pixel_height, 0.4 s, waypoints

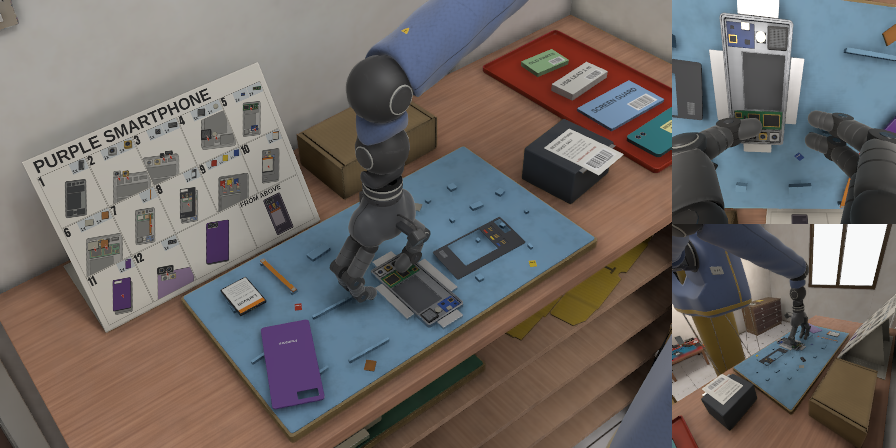R 0 996 930, -3 100 -2, -80 -4 -59, 55, tips 0 -39 163, 15 38 165, -15 38 165. Camera 1034, -5 68 73, 100 8 0

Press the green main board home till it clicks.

R383283023500500500499t500501499i500500500m500499500
